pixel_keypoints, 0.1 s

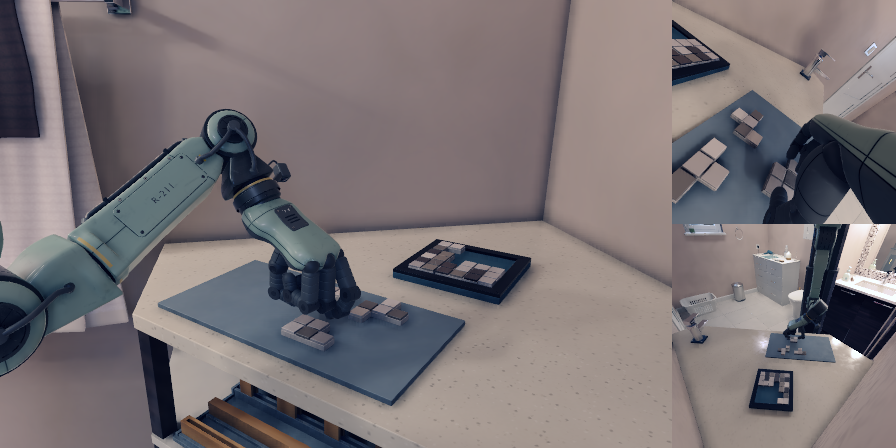R -35 124 686, 1 95 31, 82 17 -55, 29, tips 22 23 128, 22 90 130, 8 52 89, -13 49 79. Base. Camera 362, -1 -95 -31

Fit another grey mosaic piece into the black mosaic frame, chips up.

R471517502458629503488646500t500500500i500499500m500500500r500499499 B500500500
